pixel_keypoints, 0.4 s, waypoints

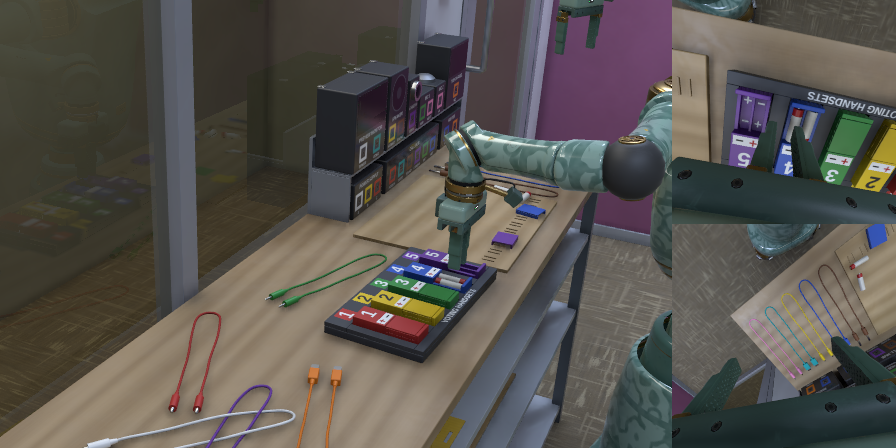R 557 -414 2105, -4 92 40, -76 23 -61, 110. L 215 63 1605, -4 92 40, -48 33 -81, 19. Base. Camera 1555, 4 -91 -40

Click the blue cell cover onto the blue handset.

R744156500 L654420575639518566655498580 B500500500
